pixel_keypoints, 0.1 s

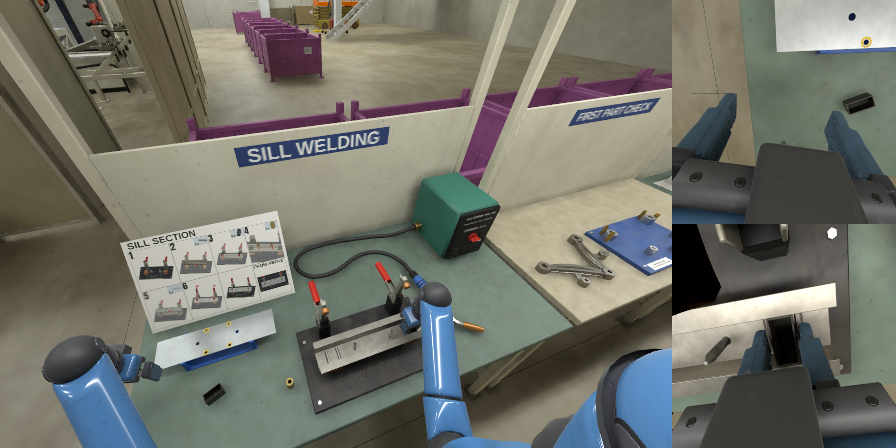R 238 325 838, -6 63 77, 94 -22 25, 32. L -486 363 629, -17 59 79, 98 4 19, 94. Base. Camera 887, 0 -75 -66

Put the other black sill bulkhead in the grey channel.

R585629500565655499581645502 L272713500 B500500500
